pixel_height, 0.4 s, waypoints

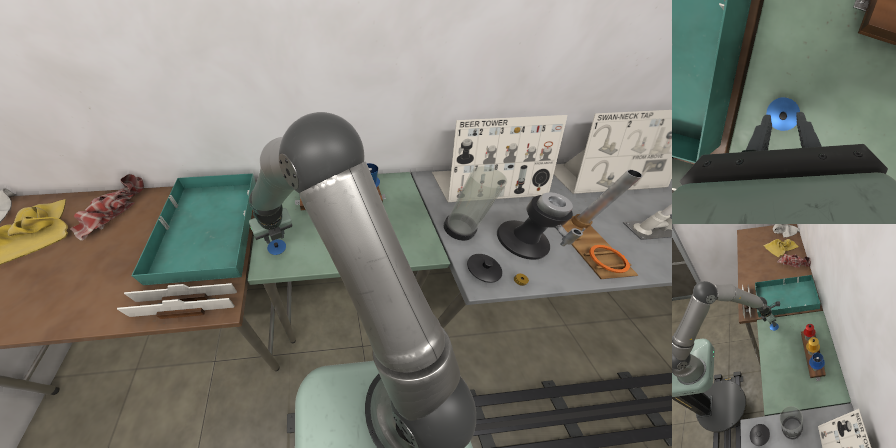R -198 660 506, -12 97 23, 89 0 45, 35. Base. Camera 725, 0 76 65, 100 0 0

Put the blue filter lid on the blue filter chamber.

R275243028500500501500 B500500500
